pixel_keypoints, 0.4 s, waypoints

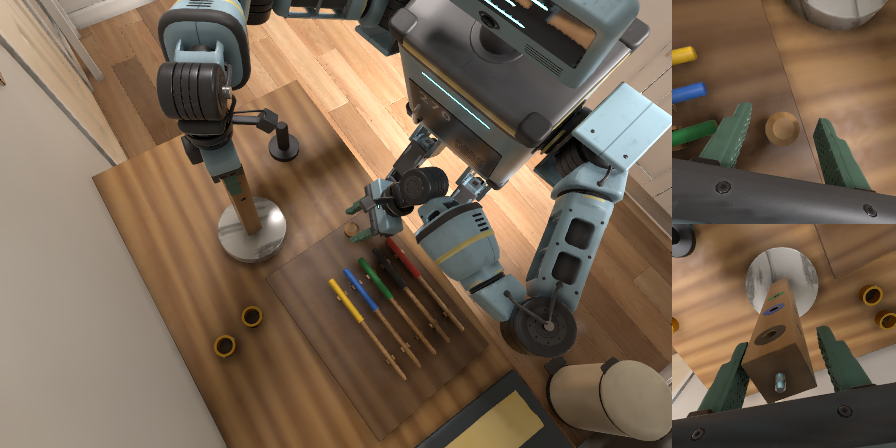R -186 -89 701, -4 37 93, 38 86 -33, 58. L 41 1 911, -60 35 71, -13 -93 35, 57. Base. Camera 925, 5 -37 -93

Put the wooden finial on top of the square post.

R376362500390411489395433511 B500500500
